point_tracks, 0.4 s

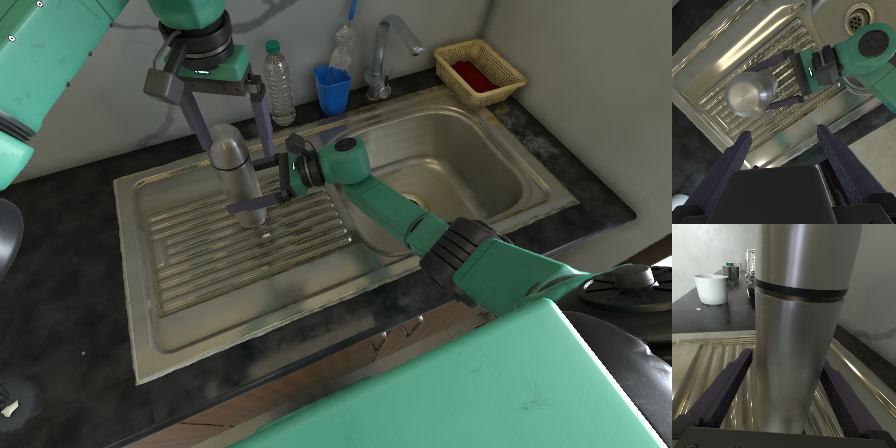R -195 -66 652, -96 23 15, -12 -85 52, 76. L -141 -114 484, 0 52 85, 99 12 -7, 80. Camera 622, 0 -52 -85
0: (292.7, 173.2, 0.635)
1: (232.7, 209.3, 0.627)
2: (234.4, 169.5, 0.677)
10: (209.2, 65.7, 0.382)
11: (270.1, 146.3, 0.481)
12: (202.0, 139.2, 0.488)

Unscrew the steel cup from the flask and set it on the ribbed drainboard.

0: (290.5, 172.9, 0.639)
1: (230.6, 208.2, 0.632)
2: (233.1, 168.7, 0.682)
10: (209.3, 65.7, 0.382)
11: (270.1, 146.3, 0.481)
12: (202.0, 139.3, 0.488)
